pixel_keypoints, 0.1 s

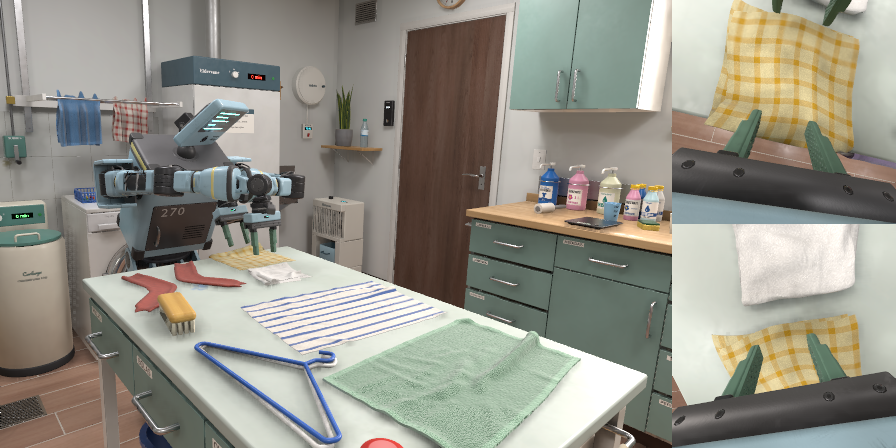R -228 83 1549, 6 99 9, -74 11 -66, 55. L -332 60 1654, 31 93 -17, -74 13 -66, 55. Base. Camera 1300, 3 -98 -20

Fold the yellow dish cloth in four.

R426482500438535500418540500 L393477500393528500412523500 B500500500
